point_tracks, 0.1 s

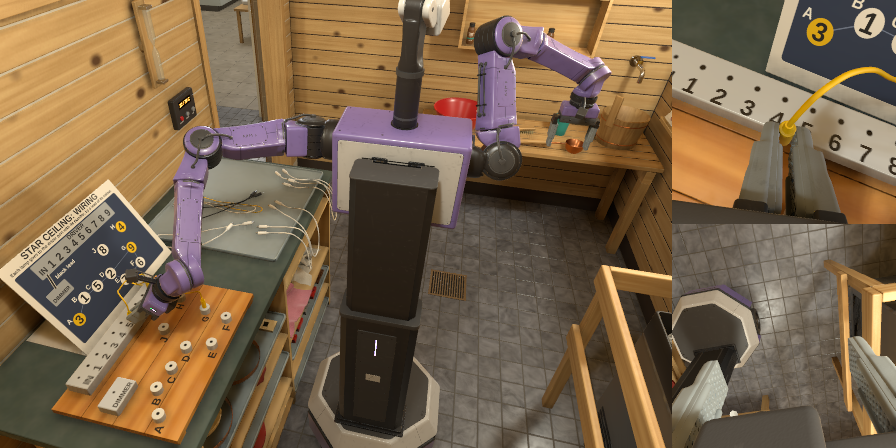R 699 -245 1389, -1 79 62, 97 14 -18, 94. L -502 227 1150, -73 54 42, 0 -61 79, 10. Base. Camera 1023, 1 -79 -62
0: (579.8, 104.4, 1.315)
1: (546.6, 139.9, 1.399)
2: (586.7, 144.2, 1.379)
10: (161.9, 291.2, 1.099)
11: (136.4, 309.3, 1.162)
12: (132.1, 318.7, 1.138)
base: (0.000, 0.000, 0.000)

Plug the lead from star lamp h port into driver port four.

0: (579.9, 104.5, 1.314)
1: (546.7, 139.9, 1.399)
2: (586.8, 144.2, 1.379)
10: (159.7, 291.9, 1.101)
11: (133.6, 311.4, 1.159)
12: (130.8, 317.5, 1.143)
